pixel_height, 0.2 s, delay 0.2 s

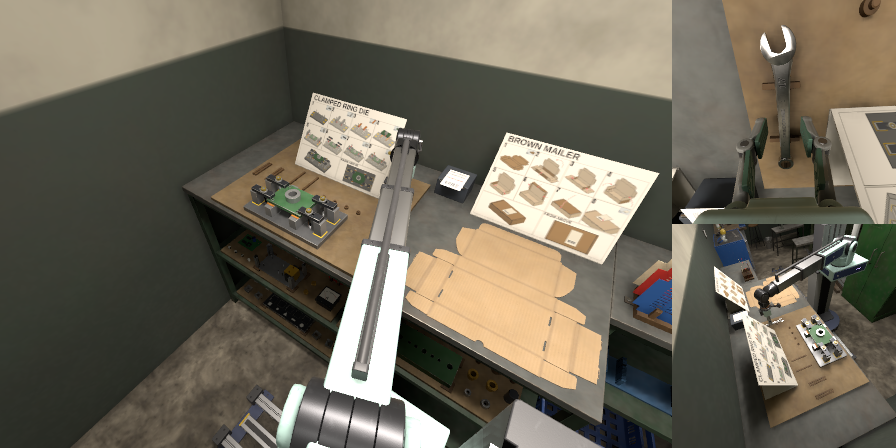R 226 734 903, 0 100 0, -81 0 58, 42. Base. Camera 792, 0 70 72, 100 0 0

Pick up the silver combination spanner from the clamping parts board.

R396200034501501500500 B500500500
